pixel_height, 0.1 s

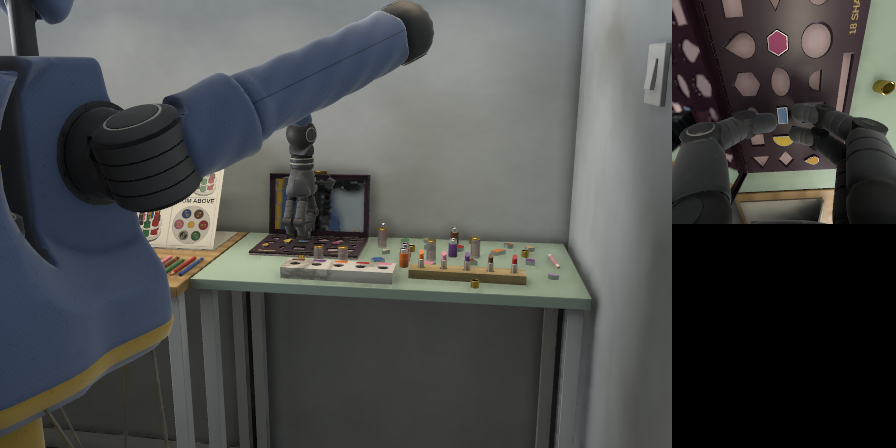R -90 430 1650, 0 100 -1, -32 -1 -95, 15, tips 0 -20 159, 15 18 160, -15 17 160. Base. Camera 459, 0 24 97, 100 1 0

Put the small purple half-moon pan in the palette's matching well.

R312224061501519499500t500501500i500499500m500501500 B500500500
